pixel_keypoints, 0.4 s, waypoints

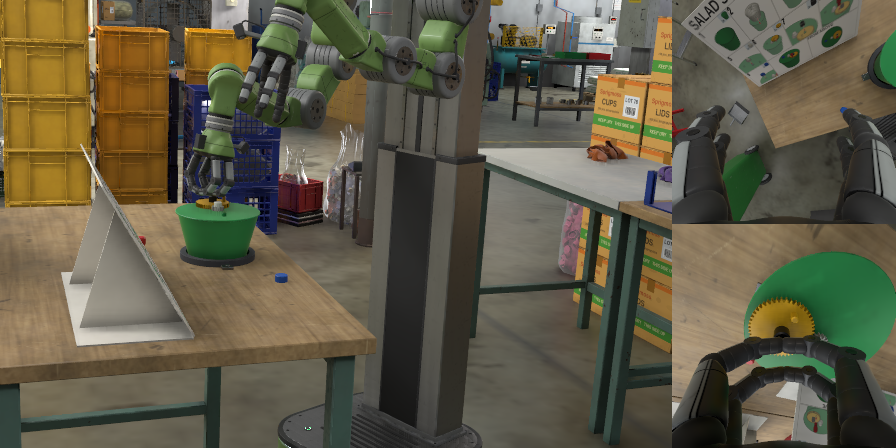R -287 -59 2098, -19 98 8, 71 19 -68, 0, tips 19 -6 128, 18 4 128, -18 5 130, -18 -5 130. L -136 -213 1726, -28 96 -3, 9 5 99, 126, tips 18 74 147, 18 -74 147, -18 -74 147, -18 74 147. Base. Camera 572, 5 -97 -23

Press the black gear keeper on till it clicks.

R373370498360448498366451498t500491501i500508500m500507497r500494497 L442231499 B500500500
